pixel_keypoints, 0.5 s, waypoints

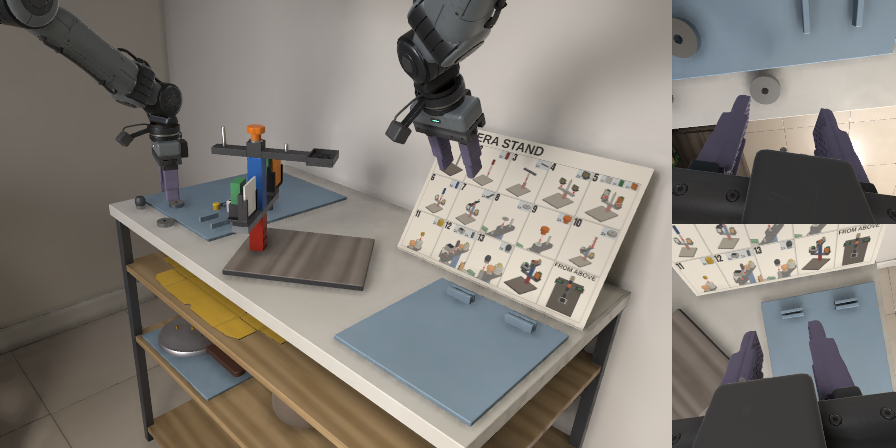R 197 -97 841, 35 65 68, 69 31 -65, 43. L -382 -77 1209, -3 92 39, 44 36 -82, 58. Base. Camera 511, 4 -92 -39

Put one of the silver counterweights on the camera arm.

R606318500 L323394522335476528320461516 B500500500
